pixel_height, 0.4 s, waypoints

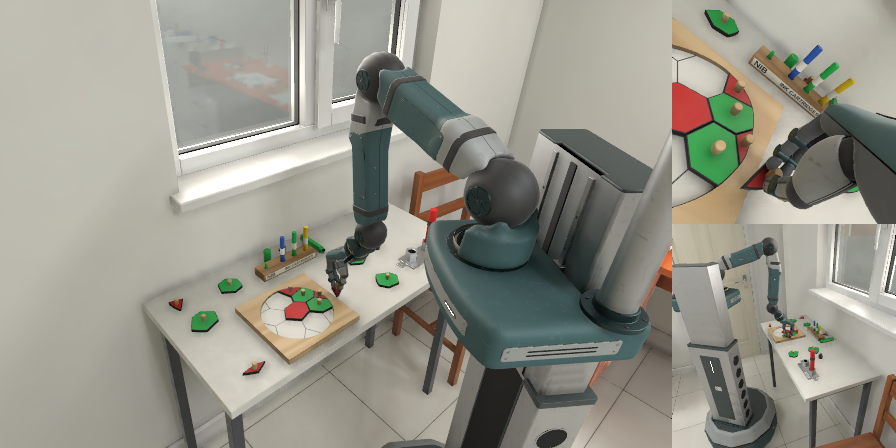R 39 797 988, 5 100 -5, -57 7 82, 5, tips 15 36 124, 24 57 126, 7 56 126. Base. Camera 859, 2 52 85, 100 -4 0

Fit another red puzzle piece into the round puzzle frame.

R330300059502483501495t500504499i500498499m500498499 B500500500
